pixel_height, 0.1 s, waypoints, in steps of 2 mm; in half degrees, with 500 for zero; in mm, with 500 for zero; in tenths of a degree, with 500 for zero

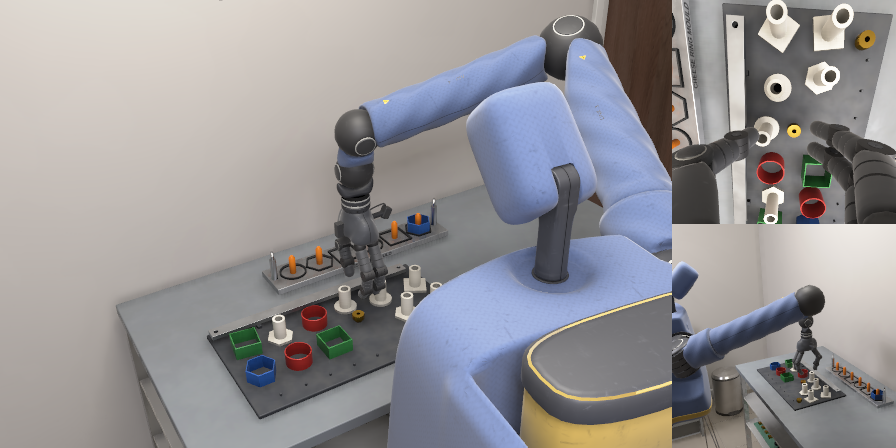R 0 917 1347, 0 100 0, 47 0 -88, 64, tips 0 -44 176, 15 43 178, -15 42 178. Base. Camera 1822, -3 50 87, 100 6 0

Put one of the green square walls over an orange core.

R348293450499500499500t500501500i500500500m500500500 B500501500
